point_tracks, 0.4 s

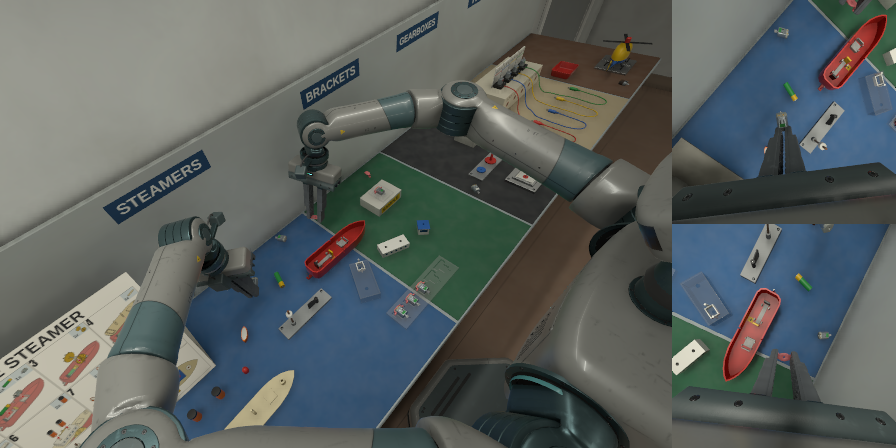R -57 -25 932, -3 74 67, -90 -32 31, 23. L -201 160 795, 24 51 82, 97 -21 -15, 5. Base. Camera 786, -11 -64 -76
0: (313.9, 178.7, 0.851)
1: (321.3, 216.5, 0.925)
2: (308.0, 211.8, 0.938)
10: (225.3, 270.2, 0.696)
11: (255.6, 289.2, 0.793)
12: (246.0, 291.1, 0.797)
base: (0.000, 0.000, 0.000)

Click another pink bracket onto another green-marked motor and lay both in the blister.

0: (362.1, 170.2, 0.801)
1: (349.3, 215.8, 0.844)
2: (343.1, 212.1, 0.853)
10: (275.9, 261.5, 0.700)
11: (310.0, 268.4, 0.798)
12: (303.4, 266.0, 0.808)
